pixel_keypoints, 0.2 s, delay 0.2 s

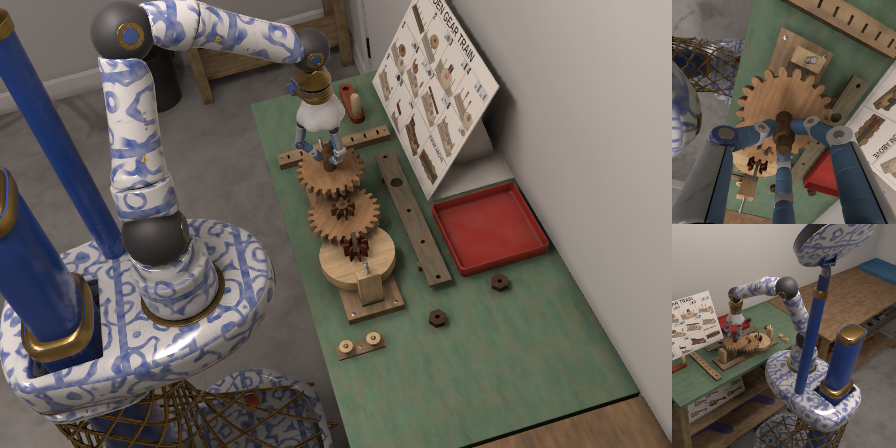R -16 -140 1572, 12 66 75, 98 -17 -1, 18, tips 0 -17 146, 15 8 146, -15 8 146. Base. Camera 2092, -13 -65 -75

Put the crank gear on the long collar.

R485337510486406509498403509t500524486i472484479m528482478 B500500500
